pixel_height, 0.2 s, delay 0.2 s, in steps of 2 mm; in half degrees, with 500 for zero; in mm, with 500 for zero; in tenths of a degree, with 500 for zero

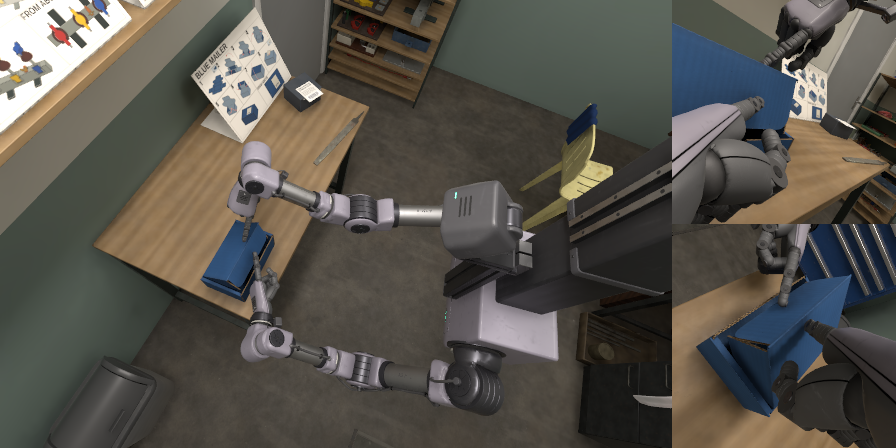R -174 933 484, -19 89 41, -23 36 -90, 1, tips 32 78 96, 31 149 89, 5 40 64, -11 37 58, -27 36 54. L -66 1031 295, 58 41 70, 70 19 -69, 0, tips 31 -83 87, 31 -148 90, 5 -40 64, -11 -38 59, -27 -36 54. Base. Camera 1940, 9 90 42, 99 -10 0

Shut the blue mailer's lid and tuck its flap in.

R247205503501498500499t501500500i499495506m500500500r500500500l500500500 L279274454501499500500i501498496m500500501r500500501l500500500 B500500500
